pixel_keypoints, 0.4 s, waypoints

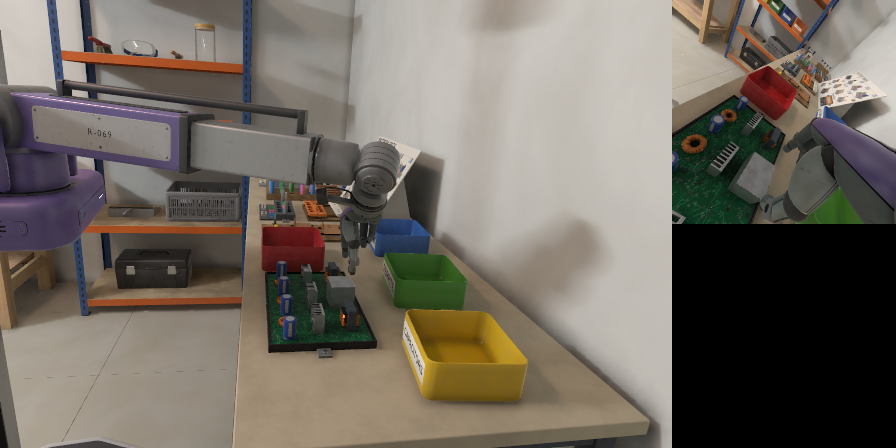R 25 69 870, -6 96 29, -13 -29 95, 39, tips 15 8 122, 15 87 123, 6 36 87, -8 31 79, -18 32 71. Base. Camera 417, 6 -96 -28

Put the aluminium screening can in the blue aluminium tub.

R511466500509561502505546496t500500500i500500501m500500499r500500500l500500500 B500500500
